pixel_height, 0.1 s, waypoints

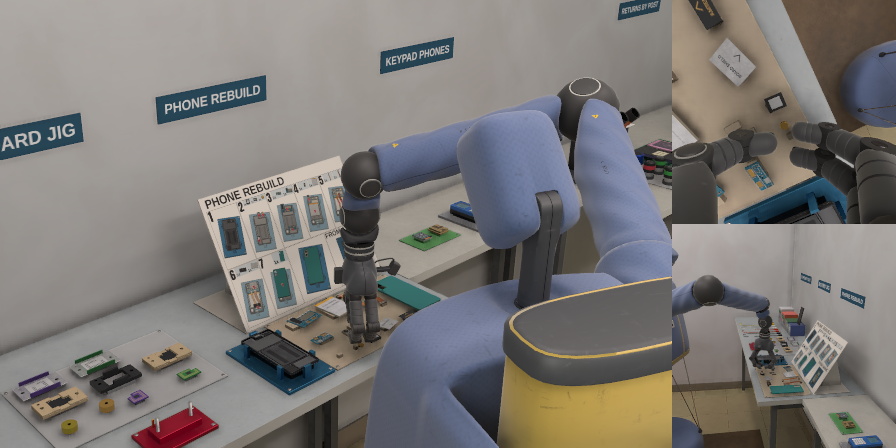R 52 905 1525, 0 100 -2, 20 -2 -98, 14, tips 0 -19 159, 15 17 160, -15 17 160. Base. Camera 935, 0 40 92, 100 -1 0

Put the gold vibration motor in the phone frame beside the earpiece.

R357333030499510500499t500501500i500500500m500500500 B500501500
